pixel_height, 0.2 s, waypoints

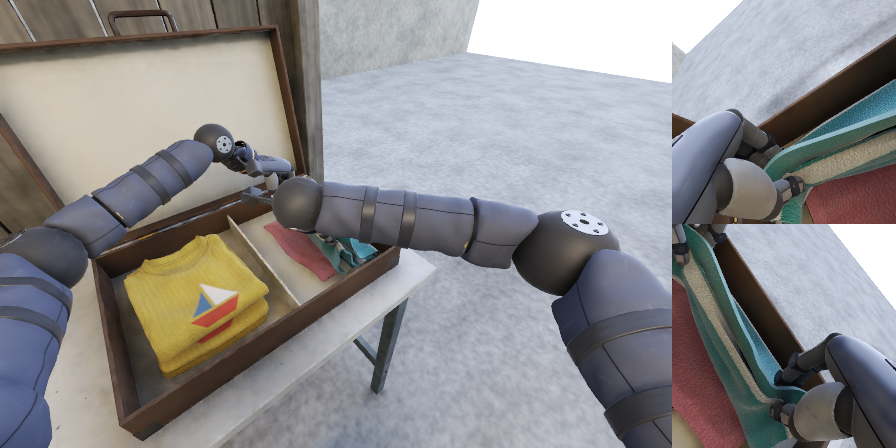R -6 400 424, 9 99 11, 37 -13 92, 1, tips 14 43 124, 24 59 125, 9 60 124, -10 43 56, -22 42 51. L -127 409 590, 11 99 8, -73 13 -67, 1, tips 21 -41 124, 19 -60 126, 3 -55 126, -13 -51 122, -28 -53 110. Base. Head 12 40. Camera 498, 0 64 76, 100 0 0

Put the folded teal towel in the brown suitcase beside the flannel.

R326246087498500501499t507539476i496480491m496484492r500500500l500500500 L281202080499499501499t500462477i501524490m502512494r500500500l500500500 B500500500 E499500
